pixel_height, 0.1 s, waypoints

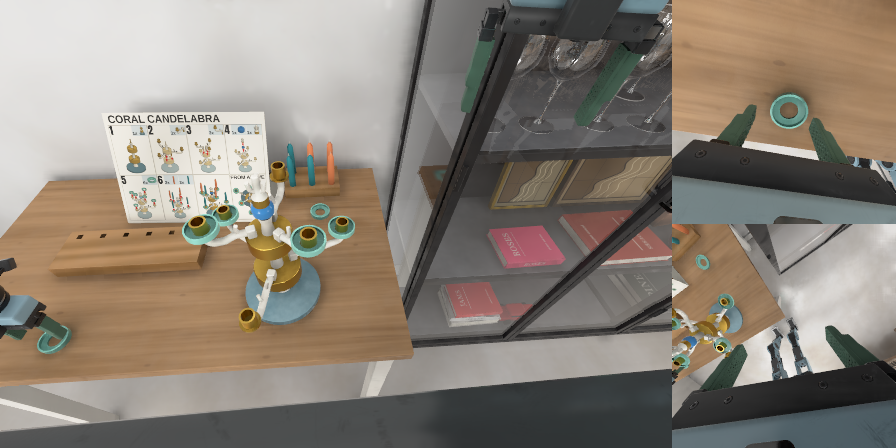R 209 165 317, 1 100 0, 97 -1 -25, 110. L -620 625 242, -1 100 0, 100 1 2, 75. Base. Camera 667, 0 75 66, 100 0 0

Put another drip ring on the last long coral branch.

R525104502500500500500 L044334032499501499500 B500500500
